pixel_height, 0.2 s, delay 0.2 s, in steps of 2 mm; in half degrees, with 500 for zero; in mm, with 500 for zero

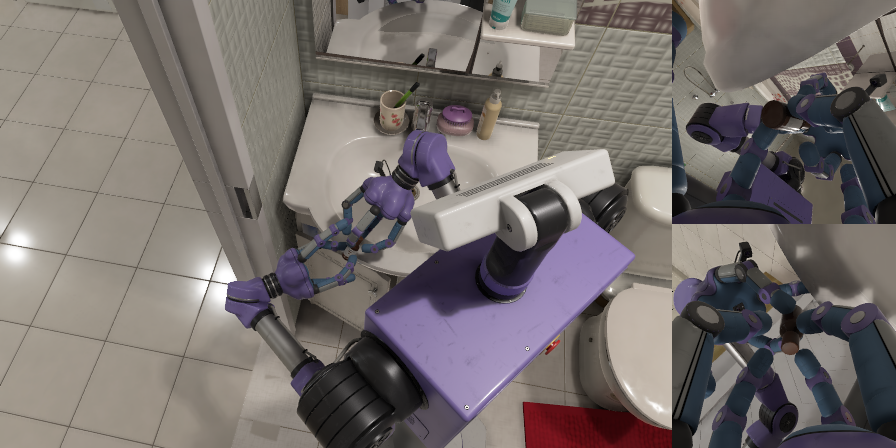R 24 1136 624, -55 75 -38, 73 22 -64, 40, tips 0 -30 179, 30 0 179, 0 30 179, -29 0 179. L -4 1179 603, 90 -1 43, -42 15 90, 20, tips 0 18 178, 115 0 177, 1 -21 178, -115 0 177. Camera 2085, -2 86 50, 100 3 0

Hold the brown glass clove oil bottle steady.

R359237473489519490491t500505498i492500497m500491497r507500497 L346252453502500499485t500479487i501500500m499531479r499500500
